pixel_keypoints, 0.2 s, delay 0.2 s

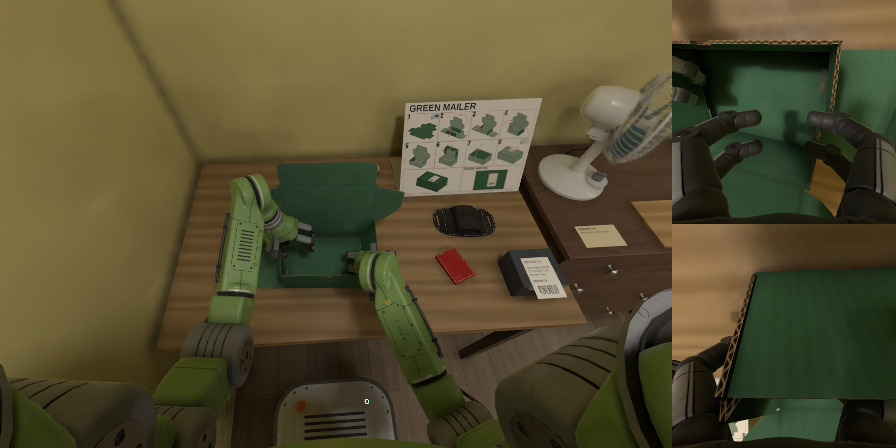R 96 102 857, 2 1 100, -100 1 2, 34, tips 18 -27 129, 18 22 128, -18 22 128, -18 -27 130. L -108 68 825, 29 52 81, -96 18 23, 44, tips 19 30 131, 18 -30 131, -18 -31 131, -18 30 130. Base. Camera 807, 0 -55 -84

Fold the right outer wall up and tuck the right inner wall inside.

R538559500538550501530551500t500514496i500481493m500486495r500522492 L442507508449543508473536504t500502502i500500500m500500500r500504502 B500500500
